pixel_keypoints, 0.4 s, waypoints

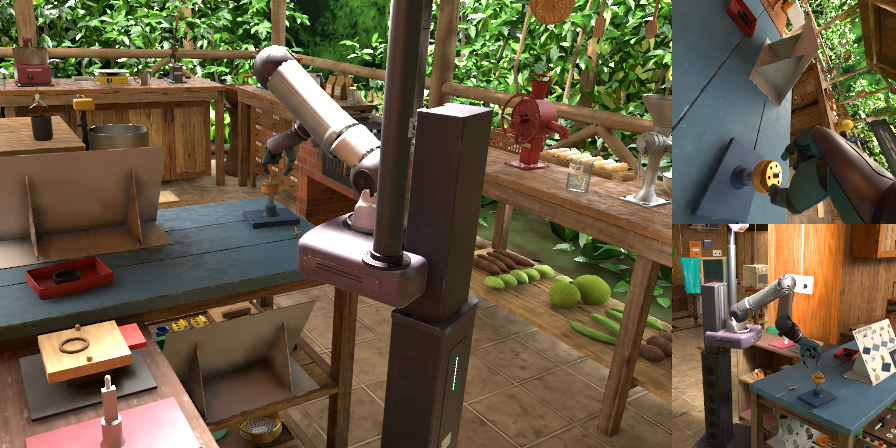R -175 -156 1776, -17 75 64, -98 -3 -22, 23, tips 15 20 124, 15 73 125, 6 44 74, -10 40 66, -21 39 59. Base. Camera 626, 5 -94 -34

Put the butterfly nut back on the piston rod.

R460388476463447464451446469t500502501i500499500m500500500r500500500l500500500 B500500500
